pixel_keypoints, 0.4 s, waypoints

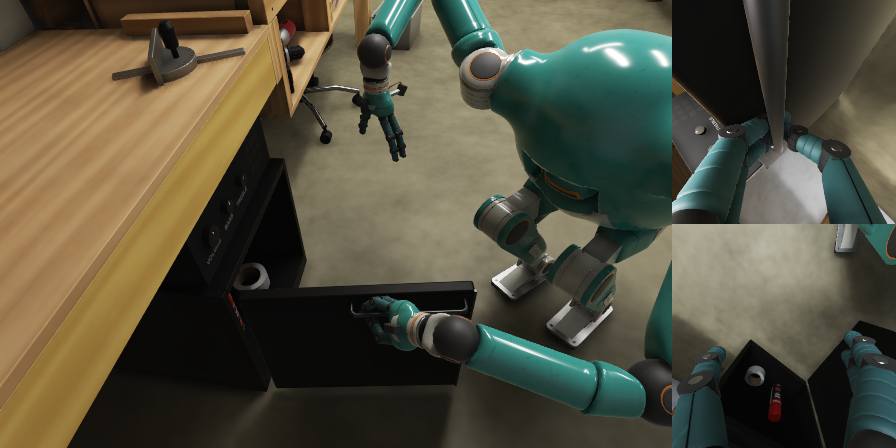R 112 -211 1112, 13 69 71, 56 54 -63, 126, tips 0 -75 146, 12 74 147, -12 74 147. L 69 189 895, -52 3 85, 3 100 -2, 0, tips 0 0 142, 12 -1 144, -12 -5 146. Camera 1175, -10 -71 -70

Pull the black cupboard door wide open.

R540312500 L562721430524694444526671441t500517503i500484503m500489500
